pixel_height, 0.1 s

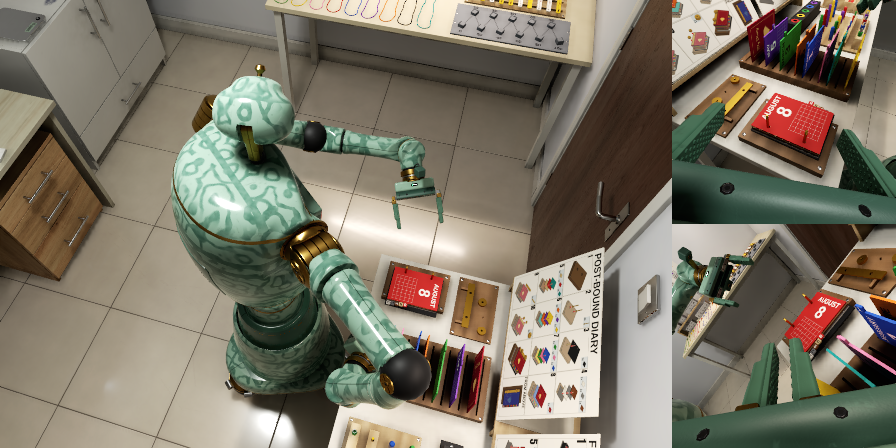R 101 1309 474, 47 34 81, 63 52 -58, 13. L 221 1321 795, 13 45 -89, -98 18 -5, 110. Base. Camera 1521, -1 86 51, 100 2 0

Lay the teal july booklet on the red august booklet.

R382345200481482489500 L419221200 B500500500
